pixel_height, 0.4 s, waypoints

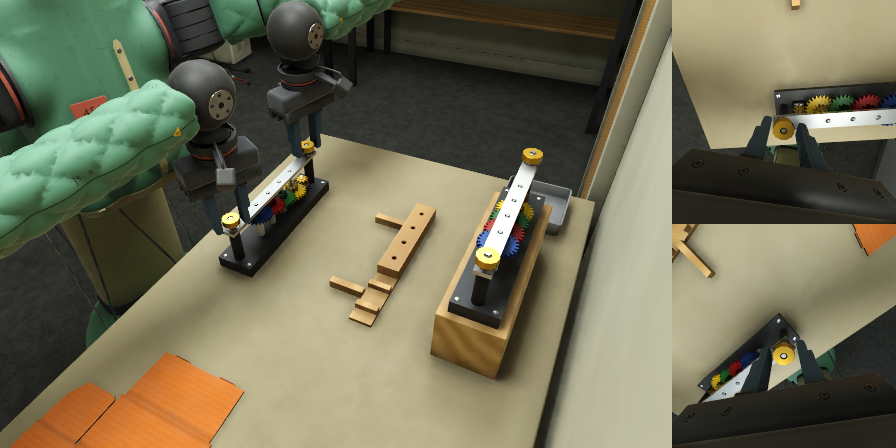R -185 505 593, 0 100 0, -83 0 -56, 35. L -77 503 794, 0 100 0, -71 0 -70, 35. Camera 606, -3 66 75, 100 5 0

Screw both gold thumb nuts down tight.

R230218102500396500500 L306144103500396500500
